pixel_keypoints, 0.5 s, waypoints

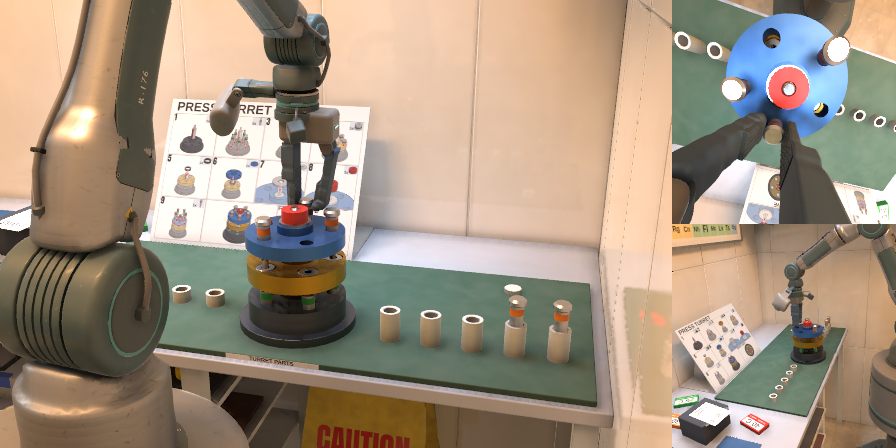R -57 -33 1197, 0 94 35, -96 -10 26, 24. Base. Camera 556, -1 -94 -34

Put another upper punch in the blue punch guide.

R460329493479446492445442494 B500500500
